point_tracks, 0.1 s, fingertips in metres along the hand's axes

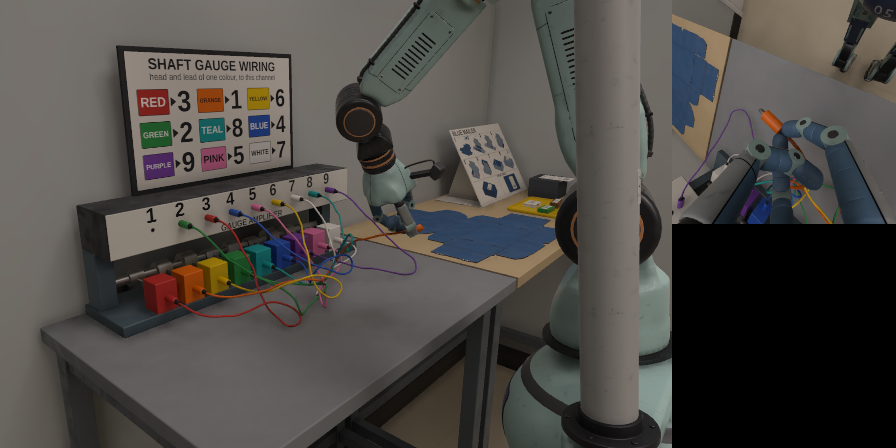R 131 10 952, 38 74 56, -65 64 -40, 14, tips 0 28 101, 9 1 142, -8 0 142. Base. Camera 1295, 1 -96 -27
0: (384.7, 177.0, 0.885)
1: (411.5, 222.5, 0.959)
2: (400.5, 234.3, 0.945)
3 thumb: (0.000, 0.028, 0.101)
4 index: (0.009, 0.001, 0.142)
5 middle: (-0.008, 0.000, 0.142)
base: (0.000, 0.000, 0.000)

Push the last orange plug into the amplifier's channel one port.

0: (365.2, 172.1, 0.847)
1: (384.7, 221.0, 0.928)
2: (379.6, 228.6, 0.917)
4 index: (-0.004, 0.000, 0.136)
5 middle: (0.005, -0.001, 0.135)
